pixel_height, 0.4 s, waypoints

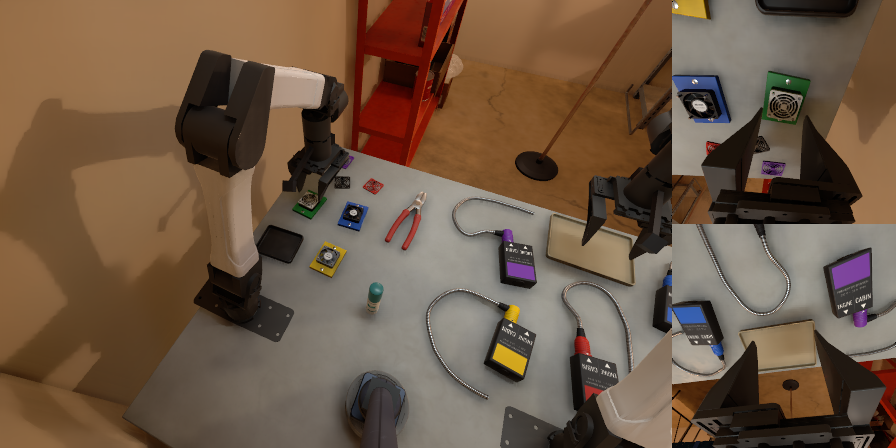R 497 517 317, 0 100 -5, -92 2 40, 75. L -61 595 516, 0 100 1, -86 0 51, 54. Camera 635, 0 81 58, 100 0 0

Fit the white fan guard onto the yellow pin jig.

R609246119 L310195031499500500500
